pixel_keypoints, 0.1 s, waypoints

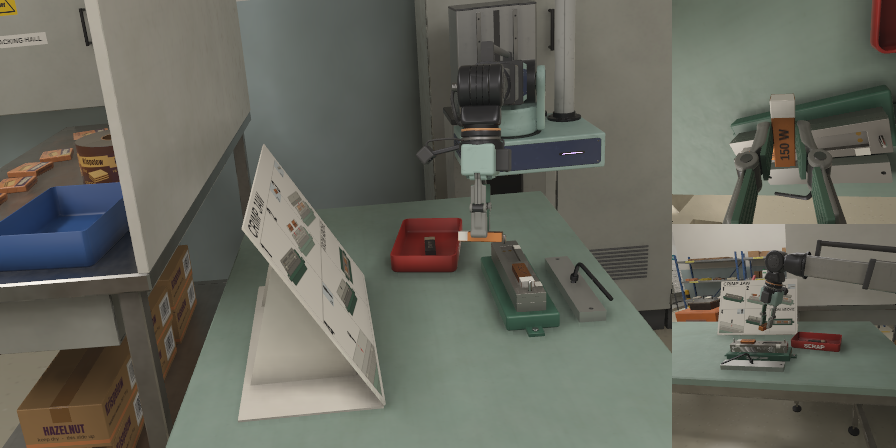R 236 6 1228, 1 100 7, 35 -7 93, 19. Base. Camera 557, -9 -94 -34

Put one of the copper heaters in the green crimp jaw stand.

R654394499650503519659500500 B500501500
